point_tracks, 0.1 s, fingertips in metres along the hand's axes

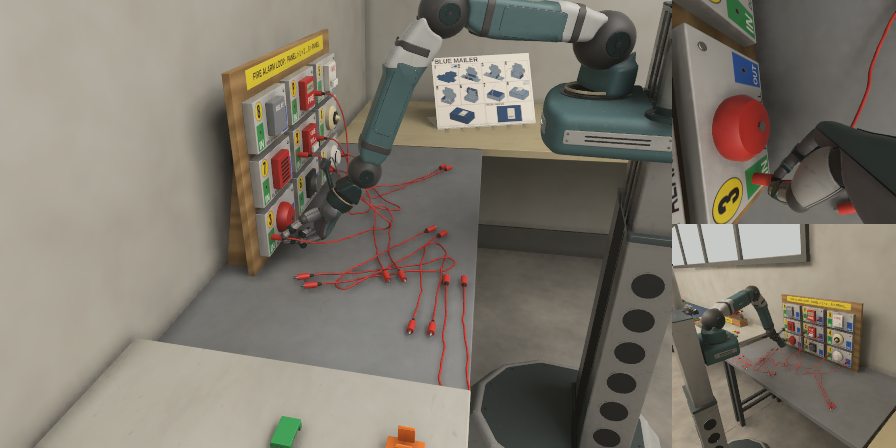R -113 31 1206, -91 38 -16, 16 68 72, 0, tips 15 37 123, 16 56 125, 7 44 68. Base. Camera 1442, -4 -89 -45
0: (333.5, 216.6, 1.226)
1: (285.3, 233.5, 1.199)
2: (287.3, 239.2, 1.213)
3 thumb: (0.015, 0.037, 0.123)
4 index: (0.016, 0.056, 0.125)
5 middle: (0.007, 0.044, 0.068)
base: (0.000, 0.000, 0.000)

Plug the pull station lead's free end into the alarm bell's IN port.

0: (333.6, 216.5, 1.225)
1: (285.3, 233.2, 1.198)
2: (287.3, 239.1, 1.213)
3 thumb: (0.016, 0.032, 0.123)
4 index: (0.015, 0.060, 0.125)
5 middle: (0.007, 0.043, 0.072)
